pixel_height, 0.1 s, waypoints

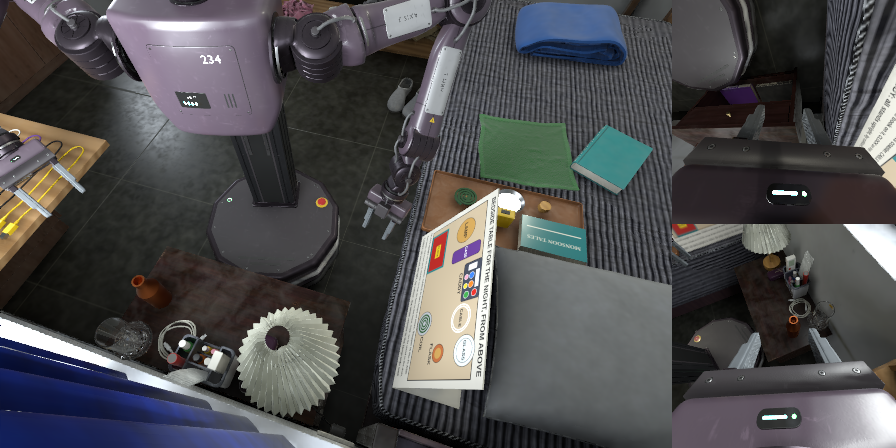R -600 618 437, 56 71 -43, -60 0 -80, 70. L 101 860 500, -27 93 -26, 82 8 -57, 54. Base. Camera 973, -1 86 51, 100 1 0

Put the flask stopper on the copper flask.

R062199355500500500500 L384219121498502494500 B500500500
